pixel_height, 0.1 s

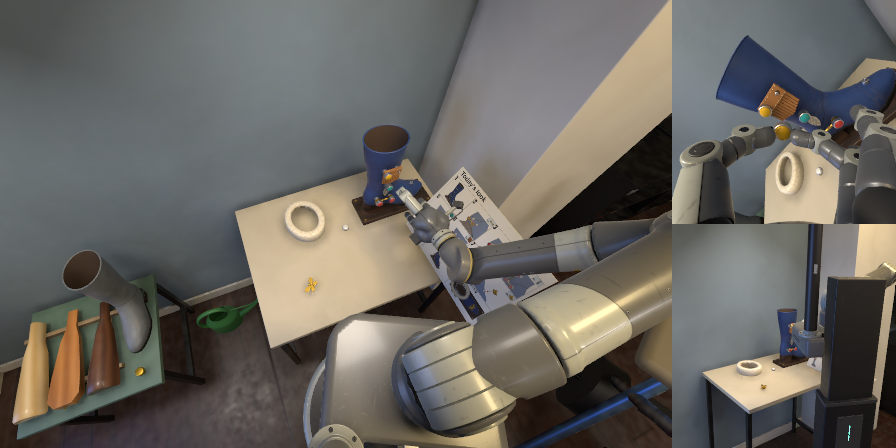R 207 741 547, -41 17 90, 53 85 8, 17, tips 0 -22 158, 30 95 176, 0 18 160, -30 105 172. Base. Head 5 59. Camera 1005, 0 86 52, 100 0 0

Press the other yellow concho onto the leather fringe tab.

R408188277513505507485t500509495i500500500m500485492r500499500 B500500500
